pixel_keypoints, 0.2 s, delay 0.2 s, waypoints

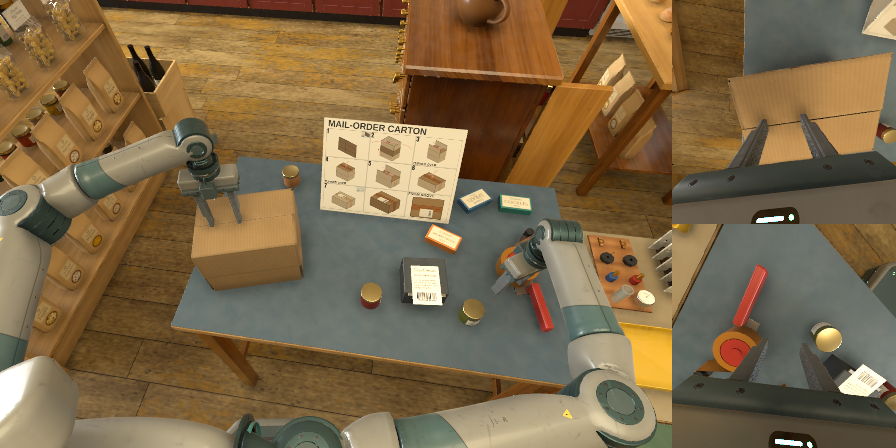R 451 157 1001, -1 51 86, -92 33 -20, 60. L -290 -13 998, 3 63 77, 99 -13 7, 60. Base. Camera 1029, -2 -57 -82

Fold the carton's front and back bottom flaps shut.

R724568526718598511687598528 L376444504406489503372496503 B500501500
